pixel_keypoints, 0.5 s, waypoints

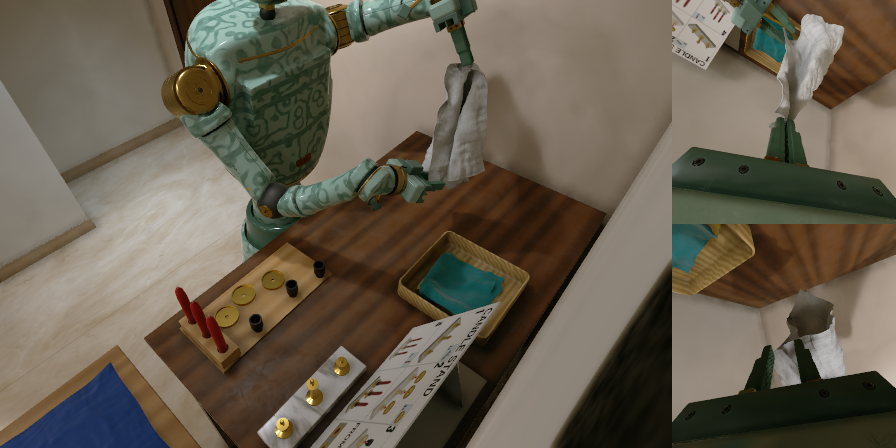R 235 -103 1003, 81 -5 58, -48 -63 61, 29. L 266 -336 855, 42 84 34, 45 -53 72, 2. Base. Camera 897, -2 -69 -72

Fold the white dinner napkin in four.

R561433499602441502592427497 L609163500630251503627255498
